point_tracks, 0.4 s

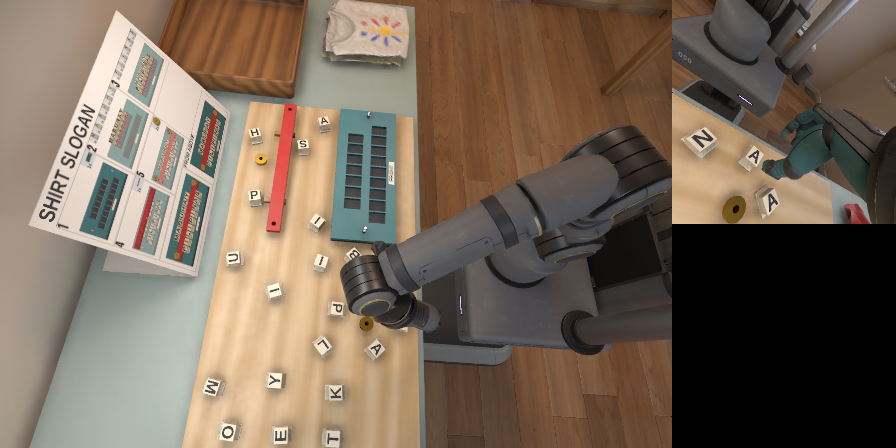R 133 169 630, -7 37 93, 95 30 -5, 26, tips 13 12 104, 13 66 105, 5 37 62. Base. Camera 739, 7 -37 -93
0: (431.1, 307.8, 0.519)
1: (397.2, 313.6, 0.632)
2: (422.2, 321.7, 0.629)
3: (0.013, 0.012, 0.104)
4: (0.013, 0.066, 0.105)
5: (0.005, 0.037, 0.062)
base: (0.000, 0.000, 0.000)

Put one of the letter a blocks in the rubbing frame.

0: (423.1, 311.1, 0.555)
1: (392.3, 316.0, 0.668)
2: (415.9, 323.6, 0.665)
5: (0.006, 0.037, 0.062)
